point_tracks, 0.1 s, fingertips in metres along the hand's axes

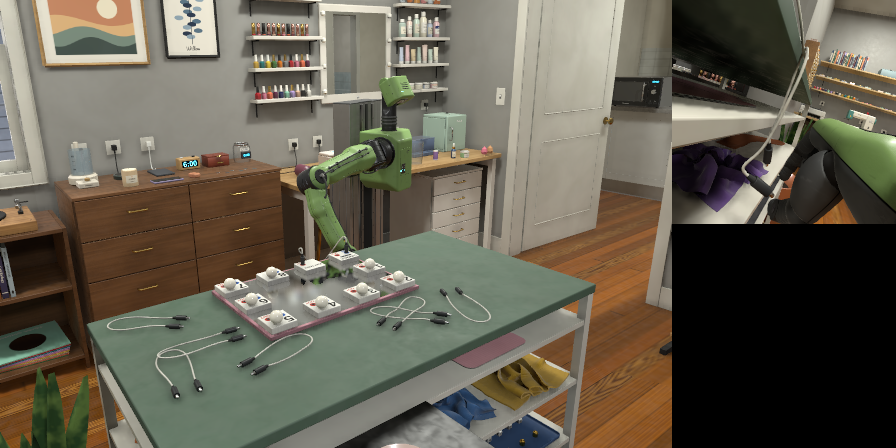R -49 260 1700, -13 94 -32, -65 -33 -68, 13, tips 15 27 124, 15 67 125, 6 43 75, -10 40 66. Base. Camera 1415, -2 -96 -29
0: (324.8, 268.2, 1.739)
1: (323.1, 305.7, 1.711)
2: (316.2, 303.5, 1.689)
3 thumb: (0.015, 0.027, 0.124)
4 index: (0.015, 0.067, 0.125)
5 middle: (0.006, 0.043, 0.075)
6 ring: (-0.010, 0.040, 0.066)
base: (0.000, 0.000, 0.000)

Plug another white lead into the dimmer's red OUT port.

0: (325.8, 268.7, 1.734)
1: (324.8, 306.4, 1.707)
2: (317.9, 304.2, 1.685)
4 index: (0.015, 0.068, 0.126)
5 middle: (0.006, 0.043, 0.074)
6 ring: (-0.010, 0.040, 0.065)
